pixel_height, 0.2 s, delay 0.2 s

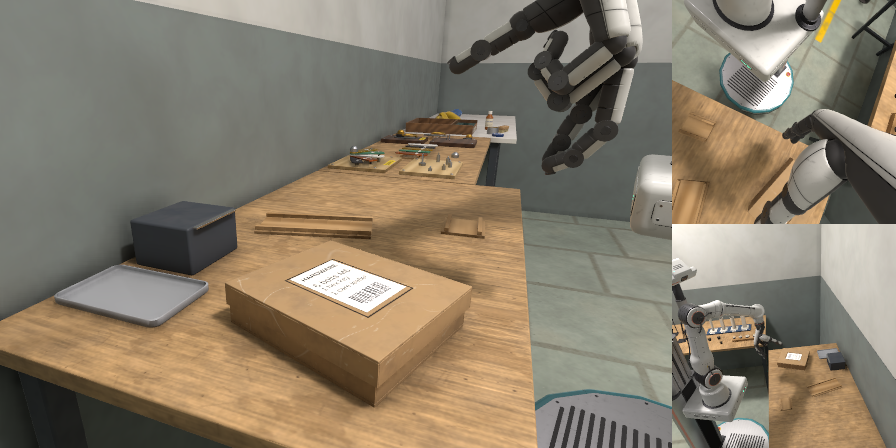R 210 35 535, -56 76 34, 65 65 -38, 136, tips 22 -16 175, 33 146 178, 9 149 178, -14 57 93, -30 55 85. Base. Camera 283, 0 33 95, 100 -1 0

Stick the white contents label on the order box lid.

done
